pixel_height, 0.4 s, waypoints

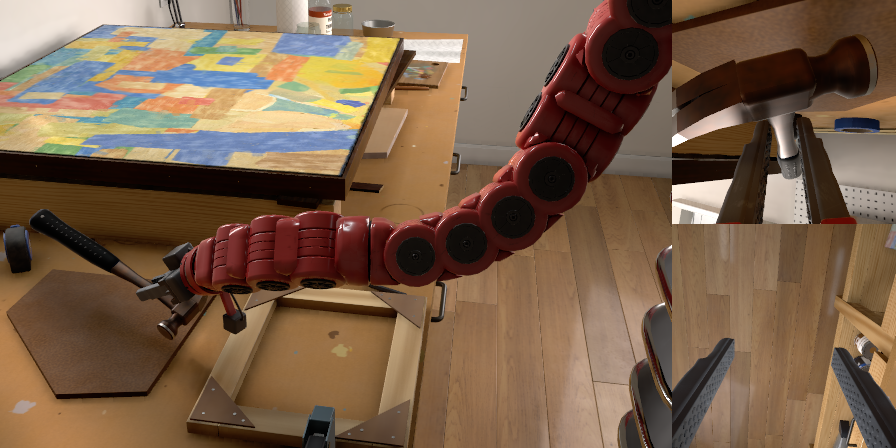R 491 402 1308, 0 100 0, -98 0 18, 80. L -271 614 950, -64 54 55, -56 15 -81, 20. Camera 698, 0 47 88, 100 0 0

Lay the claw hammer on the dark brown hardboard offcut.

R617073296500500500500 L128310049463508506480
